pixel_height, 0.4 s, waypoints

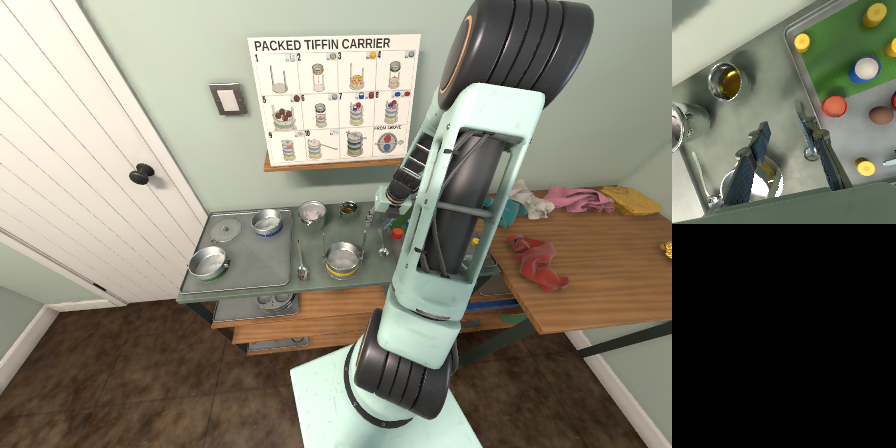R 151 602 547, -13 95 27, 99 14 -3, 51. Base. Head -20 48. Camera 689, 0 74 67, 100 0 0

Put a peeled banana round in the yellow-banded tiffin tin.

R385212083512450500493
